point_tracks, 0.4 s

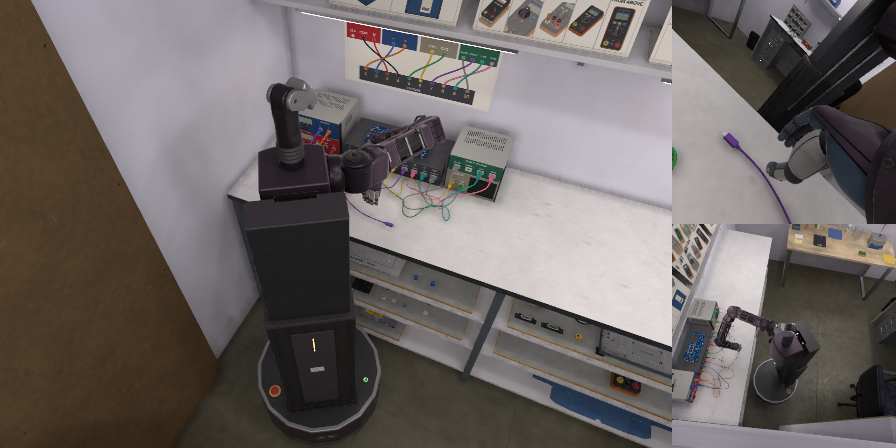R 147 -92 1689, 4 72 69, -31 67 -68, 31, tips 13 18 104, 18 62 105, 4 61 105, -11 61 102, -23 64 92. Base. Camera 2125, -3 -65 -76
0: (376.4, 171.1, 1.606)
1: (377.4, 193.2, 1.706)
2: (373.9, 202.1, 1.672)
3: (0.013, 0.018, 0.104)
4: (0.018, 0.062, 0.105)
5: (0.004, 0.061, 0.105)
6: (-0.011, 0.061, 0.102)
7: (-0.023, 0.064, 0.092)
base: (0.000, 0.000, 0.000)

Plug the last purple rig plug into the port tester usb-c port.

0: (376.5, 171.1, 1.606)
1: (377.4, 193.2, 1.706)
2: (374.0, 202.1, 1.672)
3: (0.013, 0.017, 0.104)
base: (0.002, 0.003, -0.102)
